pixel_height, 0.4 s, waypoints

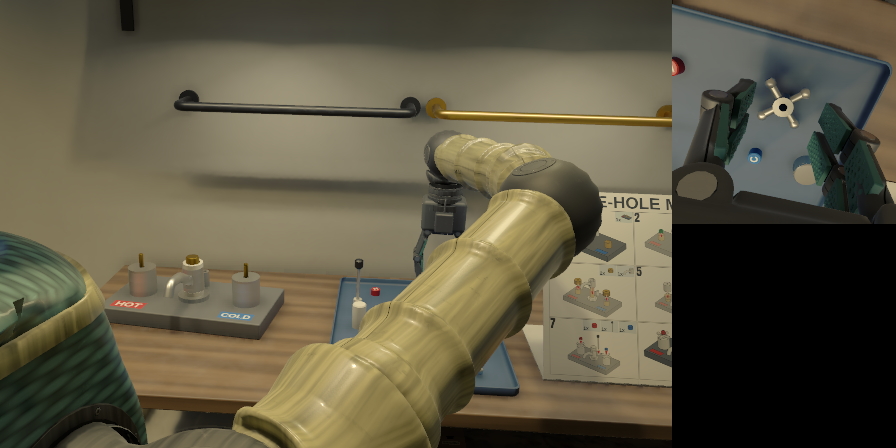R 209 474 1196, 0 100 0, 99 0 -13, 61. Base. Camera 536, 1 30 95, 100 -2 0

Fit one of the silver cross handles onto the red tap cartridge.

R437288027501499500500 B500500500
